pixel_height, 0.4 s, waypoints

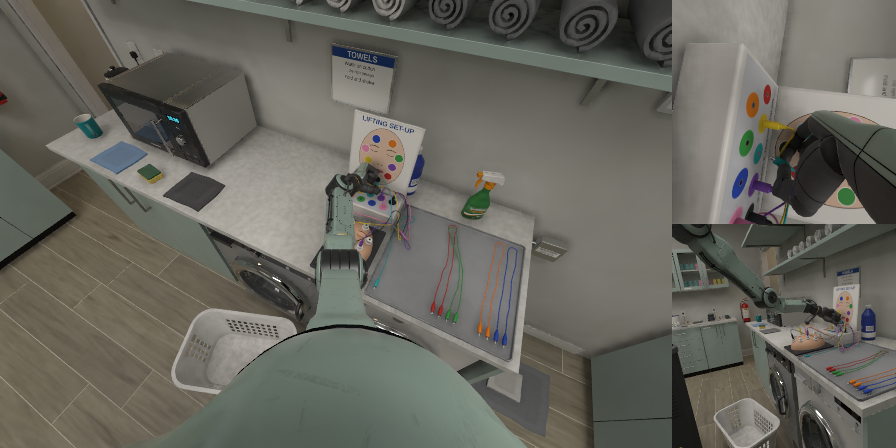R 164 758 763, 80 57 16, -16 -4 99, 0, tips 23 45 128, 25 67 131, 8 54 76, -13 52 68. Base. Camera 871, 0 80 61, 100 0 0

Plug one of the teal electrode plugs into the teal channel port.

R376189094499500500501t503520489i504479487m500500500r500500501 B500500500
